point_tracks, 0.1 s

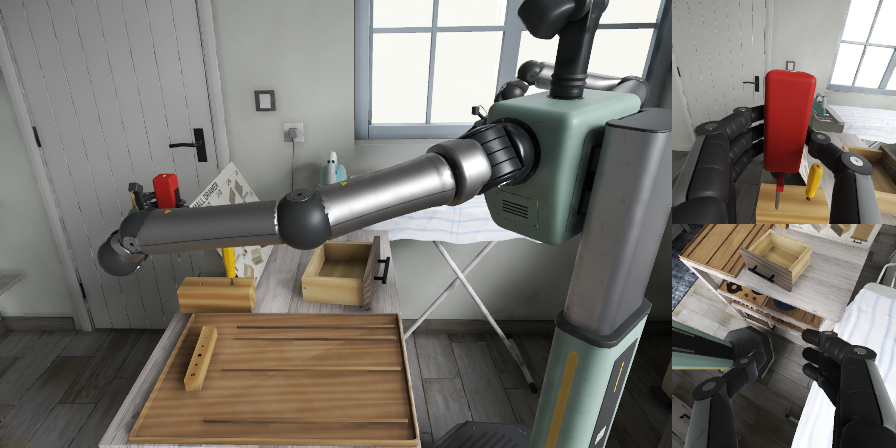R 423 -210 1432, -54 84 3, -47 -33 82, 42, tips 0 -31 145, 23 29 147, 0 29 146, -23 29 147. L -377 -43 1028, 3 -42 90, 100 -2 -4, 35, tips 0 28 144, 23 -25 146, 0 -26 146, -23 -26 146. Base. Camera 725, -2 -91 -42
0: (490.6, 123.6, 1.428)
1: (476.9, 158.1, 1.406)
2: (462.8, 154.0, 1.457)
3: (0.000, -0.031, 0.145)
4: (0.023, 0.029, 0.147)
5: (0.000, 0.029, 0.146)
6: (-0.023, 0.029, 0.147)
10: (146.0, 226.8, 0.919)
11: (179.7, 203.6, 1.027)
12: (155.6, 204.1, 1.029)
13: (0.000, 0.028, 0.144)
14: (0.023, -0.025, 0.146)
15: (0.000, -0.026, 0.146)
16: (-0.023, -0.026, 0.146)
base: (0.000, 0.000, 0.000)

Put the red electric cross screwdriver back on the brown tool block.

10: (146.0, 226.7, 0.919)
11: (176.5, 203.5, 1.027)
12: (158.7, 203.8, 1.029)
13: (0.000, -0.007, 0.129)
14: (0.023, -0.006, 0.140)
15: (0.000, -0.005, 0.139)
16: (-0.023, -0.004, 0.139)
base: (0.000, 0.001, -0.009)
